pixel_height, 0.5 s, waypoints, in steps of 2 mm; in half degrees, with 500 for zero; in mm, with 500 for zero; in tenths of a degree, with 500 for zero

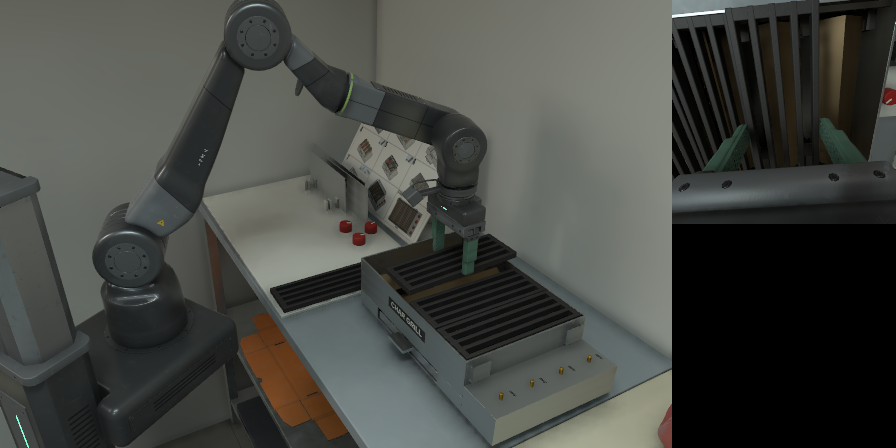R 204 588 934, 3 100 2, -44 0 90, 80. Base. Camera 1603, -1 48 87, 100 2 0

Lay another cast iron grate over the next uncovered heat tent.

R450264499499500500490 B500500500
